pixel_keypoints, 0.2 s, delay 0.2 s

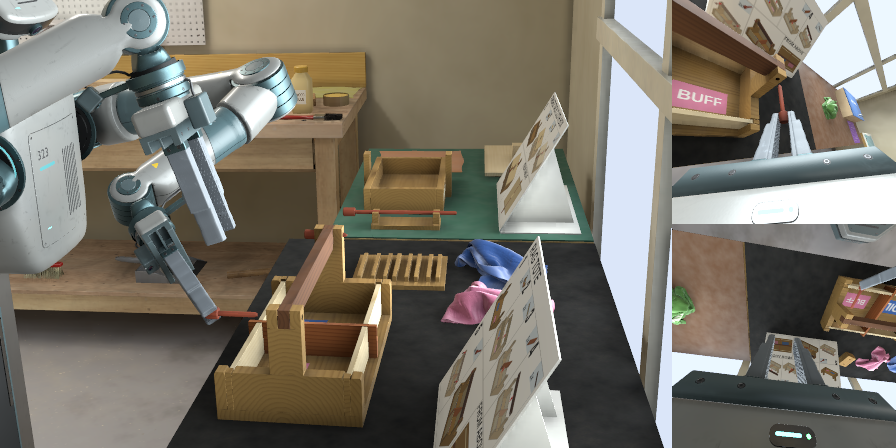R -143 4 1137, 34 91 26, 15 -32 94, 34. L -193 131 1419, 55 66 -50, -13 -53 -84, 16. Base. Camera 1559, -3 -95 -31

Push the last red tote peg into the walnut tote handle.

R345366500 L346548500380624504384633495 B500500500
